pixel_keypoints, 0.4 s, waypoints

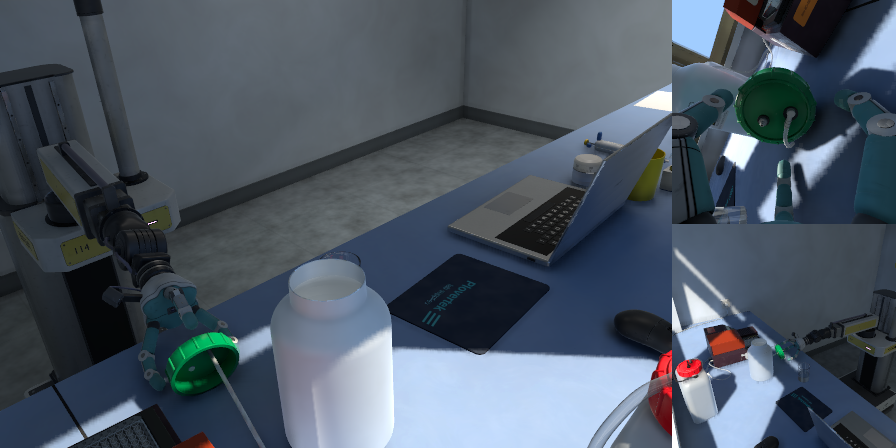R -205 184 851, 52 57 -63, -6 77 64, 116, tips 0 -66 147, 57 33 147, -57 33 147. Camera 593, -7 -88 -47

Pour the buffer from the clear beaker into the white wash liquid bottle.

R329590489352623486360714492t500500500i500500500m500500500
